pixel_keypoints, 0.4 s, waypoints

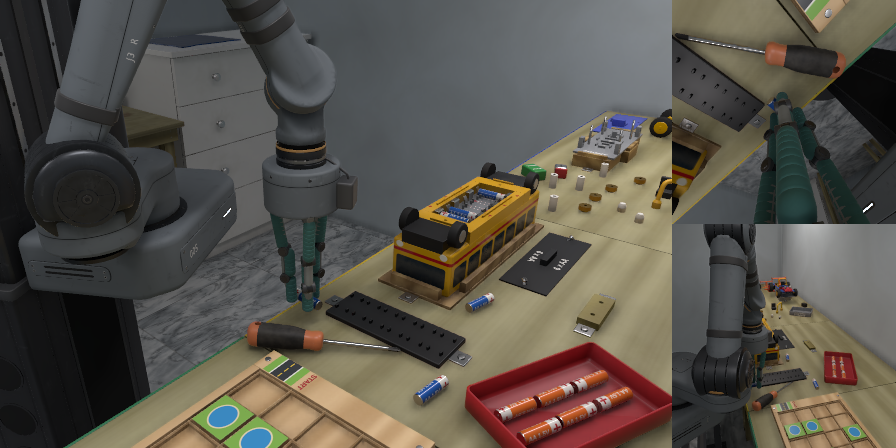R -45 100 779, 0 91 42, -69 30 -66, 22. Base. Camera 461, 0 -91 -42

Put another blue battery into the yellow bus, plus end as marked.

R484421489487539478478546495
